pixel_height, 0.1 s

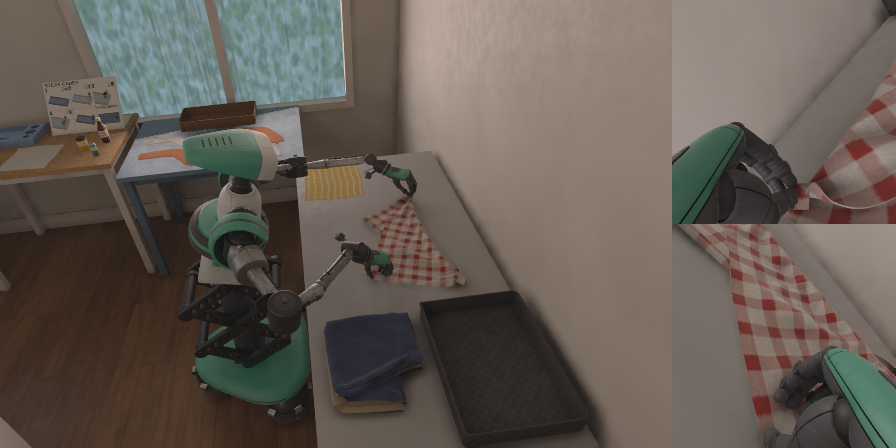R 73 1158 1164, 2 100 3, 80 -3 60, 27, tips 15 26 124, 21 66 125, 4 69 125, -13 66 121, -28 68 110. L 248 1135 1618, 42 89 -20, -79 46 39, 0, tips 15 -42 123, 20 -57 125, 4 -56 125, -13 -50 122, -28 -52 109. Base. Camera 1173, -4 62 78, 100 6 0

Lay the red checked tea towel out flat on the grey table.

R375272012500500500493t501509498i500497499m500497499r500497500l501497500 L408193038t504475488i500517493m500507497r500500500l500500500 B500500500
